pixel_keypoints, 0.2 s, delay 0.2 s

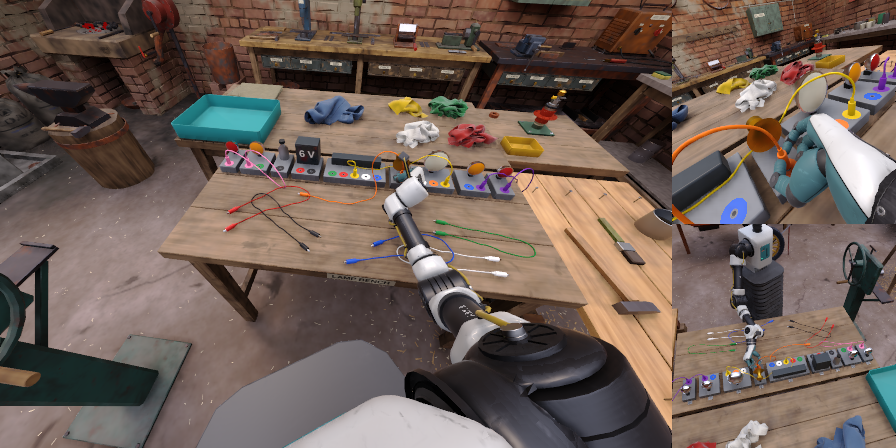R 247 -187 861, -34 -18 92, 88 -41 24, 3, tips 21 33 106, 20 57 107, 7 45 63, -10 43 56, -22 42 51. Base. Camera 1391, 3 -63 -77

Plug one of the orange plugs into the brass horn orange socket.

R583428509561430510564429506t499516492i502484489m500500500r500500500l500500501 B500500500
